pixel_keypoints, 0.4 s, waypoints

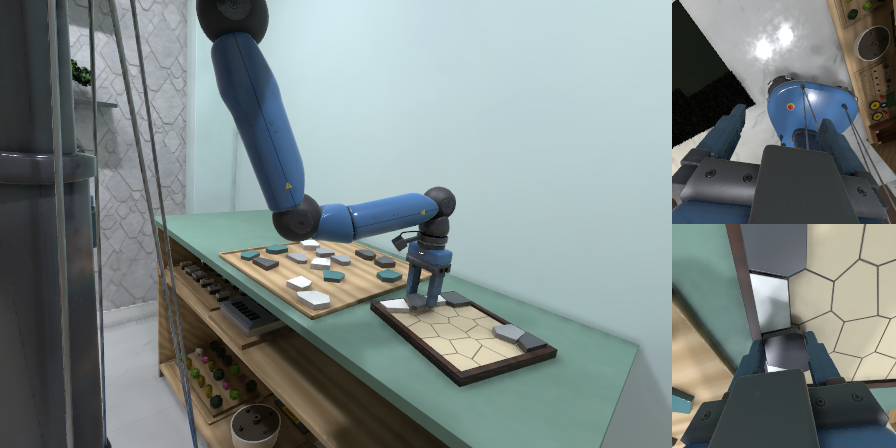R 205 170 824, -11 97 23, 54 25 -81, 53. L -675 45 880, -11 97 23, 99 9 8, 94. Base. Camera 1133, 11 -97 -23

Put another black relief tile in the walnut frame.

R592539506573602501593618511 B500500500
